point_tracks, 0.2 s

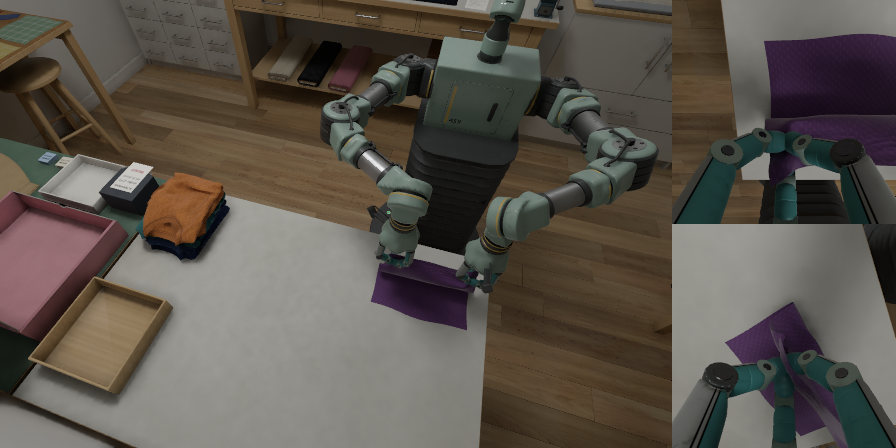R 147 93 890, -1 63 78, 98 -16 15, 0, tips 0 -5 143, 8 2 145, -4 3 143. L 334 137 856, -2 63 78, -98 16 -15, 0, tips 0 7 144, 6 -2 144, -9 -3 145. Base. Camera 863, 0 -59 -81
0: (399.5, 230.8, 0.796)
1: (388.5, 260.0, 0.888)
2: (395.9, 258.6, 0.891)
3: (0.000, -0.005, 0.143)
4: (0.008, 0.002, 0.145)
5: (-0.004, 0.003, 0.143)
10: (487.7, 251.2, 0.762)
11: (466.5, 279.3, 0.855)
12: (473.9, 277.8, 0.858)
13: (0.000, 0.007, 0.144)
14: (0.006, -0.002, 0.144)
15: (-0.009, -0.003, 0.145)
base: (0.000, 0.000, 0.000)

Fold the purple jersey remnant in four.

0: (401.3, 221.6, 0.802)
1: (384.3, 252.5, 0.892)
2: (403.4, 249.0, 0.900)
3: (0.000, 0.016, 0.128)
4: (-0.024, -0.014, 0.116)
5: (0.023, -0.014, 0.117)
10: (489.5, 241.8, 0.768)
11: (462.0, 271.8, 0.857)
12: (481.7, 267.9, 0.865)
13: (0.000, -0.017, 0.127)
14: (-0.025, 0.014, 0.116)
15: (0.025, 0.014, 0.114)
